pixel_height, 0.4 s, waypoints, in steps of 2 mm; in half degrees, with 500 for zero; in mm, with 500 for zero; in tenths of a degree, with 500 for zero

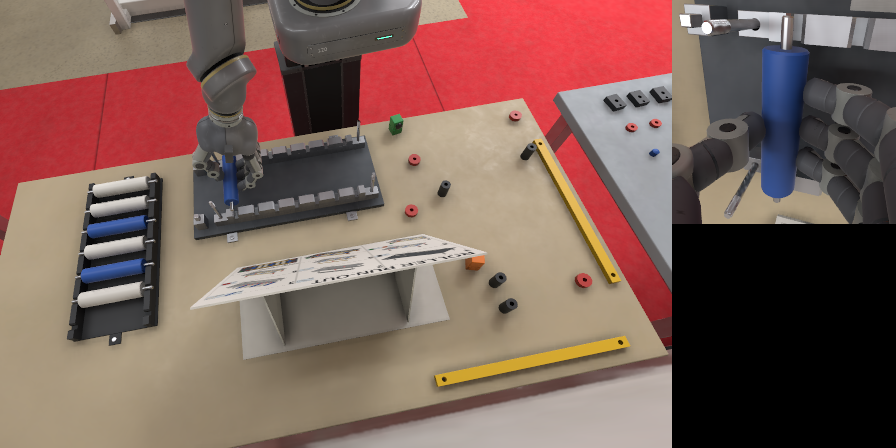R -258 661 456, -24 97 -4, 95 24 18, 23, tips 0 -26 175, 30 21 178, 0 21 178, -30 21 178. Base. Camera 1594, -3 90 44, 100 3 0

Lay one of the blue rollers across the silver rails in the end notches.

R233176459498499500485t500521492i500490497m500487495r500489496 B500500500
